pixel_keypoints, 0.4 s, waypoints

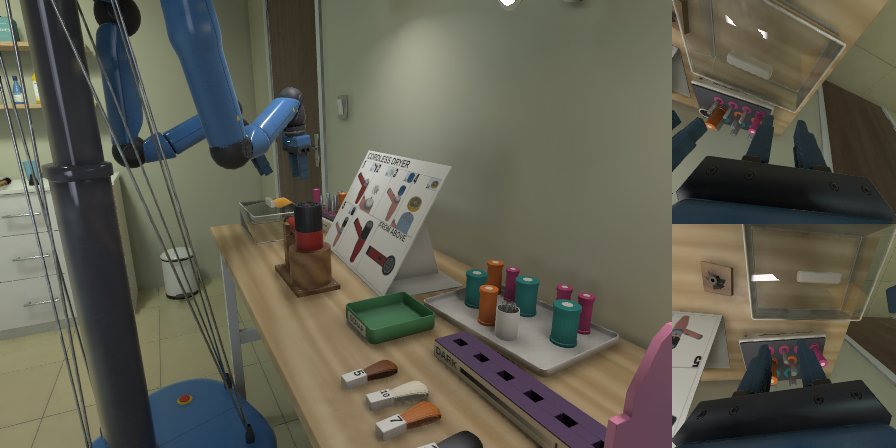R -113 -158 1311, 9 92 38, -59 -26 76, 37. L -239 -180 1407, 42 81 42, -57 -12 81, 30. Base. Camera 377, -3 -96 -26

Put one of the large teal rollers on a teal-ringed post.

R460367498469426498459422498 L411372498426419498432419498 B492452482
